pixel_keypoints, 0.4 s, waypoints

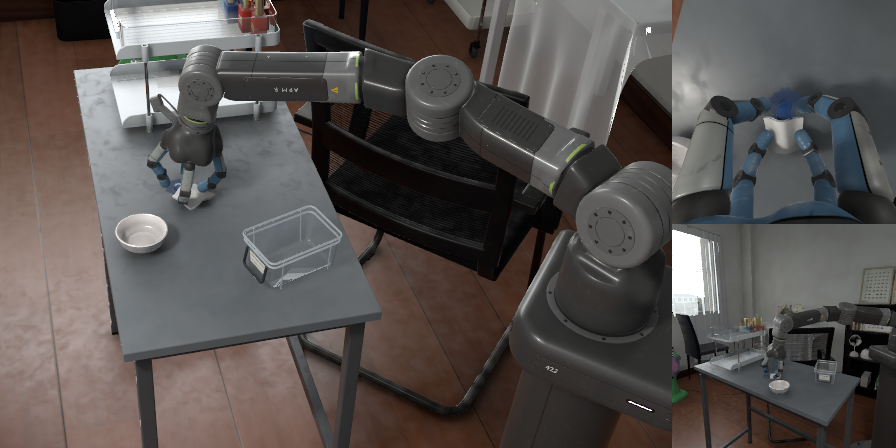R -265 -72 1676, -24 63 74, 97 13 21, 46, tips 0 -31 147, 31 0 147, 0 30 146, -31 0 146. Camera 1061, 7 -76 -64

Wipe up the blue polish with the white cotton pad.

R354365505321425505361436508t500500501i500500500m500501501r500500500
